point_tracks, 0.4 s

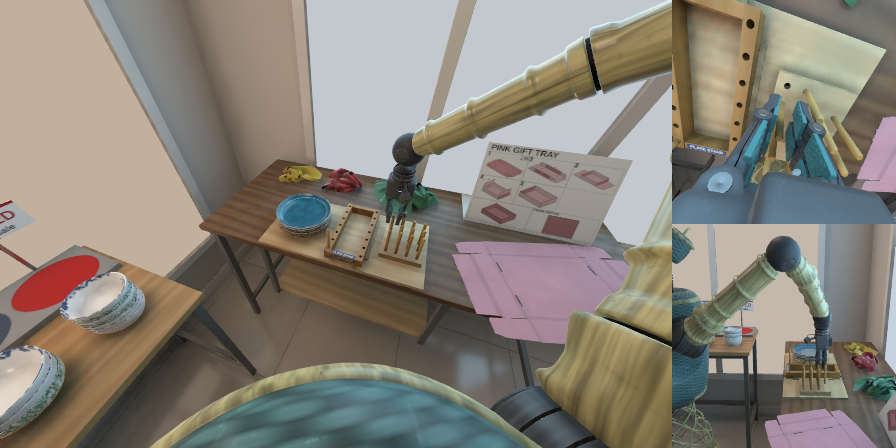R 196 -28 752, 1 73 68, 94 23 -26, 18. Base. Head -11 43. Camera 611, 0 -73 -68
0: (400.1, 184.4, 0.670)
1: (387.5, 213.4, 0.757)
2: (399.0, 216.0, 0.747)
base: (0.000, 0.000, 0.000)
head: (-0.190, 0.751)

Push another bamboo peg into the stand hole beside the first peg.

0: (401.0, 181.0, 0.663)
1: (390.9, 211.3, 0.747)
2: (397.0, 212.6, 0.742)
